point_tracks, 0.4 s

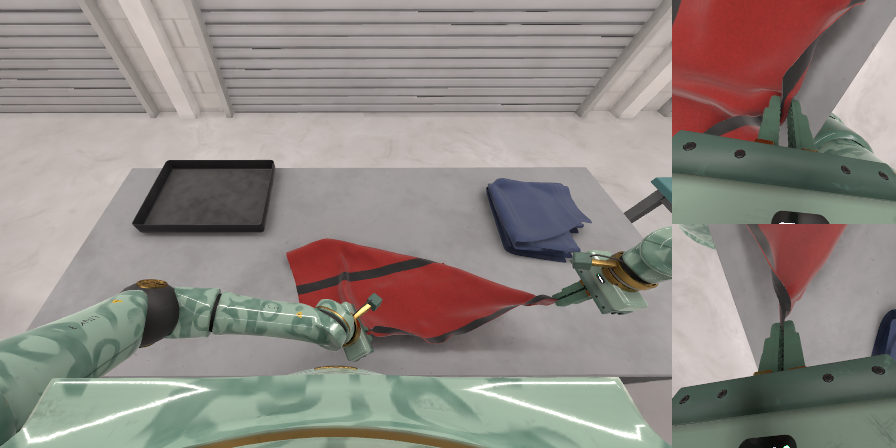R 495 165 575, -18 58 79, -2 -81 59, 3. L 72 274 650, 41 43 81, 36 73 -57, 11. Base. Head 0 54. Camera 1553, 0 -58 -81
0: (617.8, 275.2, 0.479)
1: (564.0, 303.5, 0.568)
2: (558.6, 293.4, 0.581)
10: (346.0, 328.7, 0.554)
11: (366.9, 339.8, 0.641)
12: (361.6, 327.8, 0.659)
base: (0.000, 0.000, 0.000)
head: (-0.001, 0.948)

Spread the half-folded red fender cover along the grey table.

0: (617.9, 275.1, 0.479)
1: (563.7, 302.9, 0.569)
2: (558.9, 294.0, 0.580)
10: (351.1, 339.1, 0.546)
11: (372.0, 344.6, 0.638)
12: (365.5, 335.9, 0.652)
head: (0.001, 0.948)
